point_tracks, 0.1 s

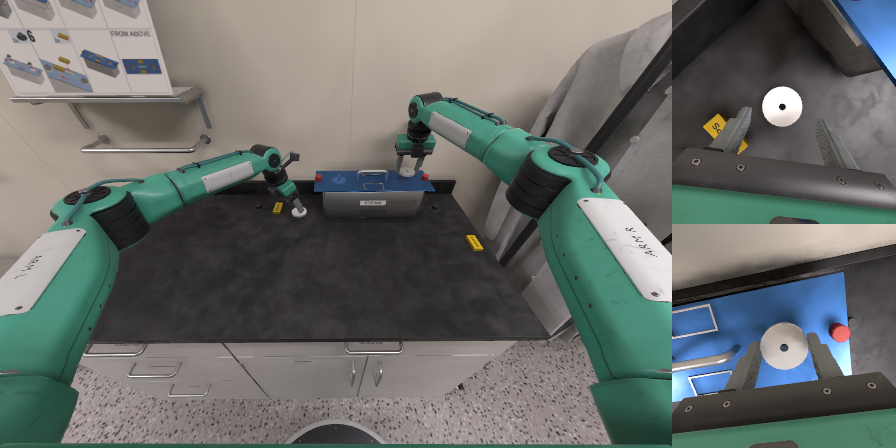R 248 -191 781, 1 61 79, 100 0 -1, 54. L -151 -73 811, 26 56 78, 64 51 -58, 75. Base. Head 0 41. Camera 536, 0 -75 -66
0: (415.8, 136.4, 0.686)
1: (395.6, 168.1, 0.781)
2: (417.0, 168.0, 0.780)
10: (278.1, 179.1, 0.717)
11: (300.5, 209.1, 0.784)
12: (286.6, 197.0, 0.839)
base: (0.000, 0.000, 0.000)
head: (0.002, 0.720)

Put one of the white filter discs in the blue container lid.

0: (415.1, 138.5, 0.690)
1: (395.5, 169.8, 0.785)
2: (415.9, 169.6, 0.784)
10: (278.0, 179.1, 0.717)
11: (300.4, 209.1, 0.784)
12: (286.5, 197.0, 0.839)
